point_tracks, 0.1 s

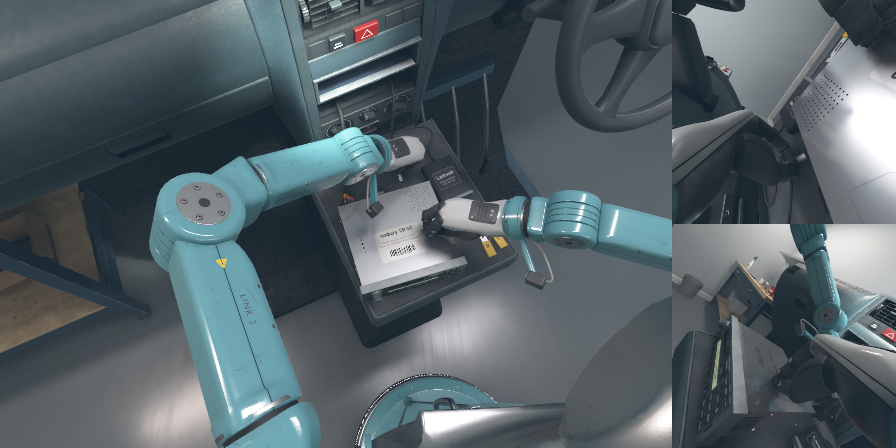R 171 12 781, -31 23 92, -90 -39 -21, 0, tips 14 48 122, 21 51 126, 7 50 124. L 124 -112 886, 1 14 99, -88 47 -6, 14, tips 14 -33 125, 21 -55 125, 4 -69 126. Base. Camera 804, -7 -37 -93
0: (474.5, 212.8, 0.671)
1: (438.1, 232.2, 0.783)
2: (428.3, 227.8, 0.779)
3: (0.014, 0.048, 0.122)
4: (0.021, 0.051, 0.126)
5: (0.007, 0.050, 0.124)
10: (406.9, 147.6, 0.767)
11: (390.5, 170.4, 0.885)
12: (405.3, 162.5, 0.887)
13: (0.014, -0.033, 0.125)
14: (0.021, -0.055, 0.125)
15: (0.004, -0.069, 0.126)
base: (0.000, 0.000, 0.000)

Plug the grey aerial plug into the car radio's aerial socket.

0: (470.1, 216.5, 0.688)
1: (436.7, 236.1, 0.801)
2: (427.0, 231.8, 0.797)
3: (0.019, 0.072, 0.109)
4: (0.019, 0.029, 0.115)
5: (0.005, 0.040, 0.119)
10: (406.0, 147.6, 0.771)
11: (392.5, 169.0, 0.889)
12: (401.5, 164.2, 0.890)
13: (0.019, -0.047, 0.121)
14: (0.020, -0.044, 0.120)
15: (0.004, -0.070, 0.125)
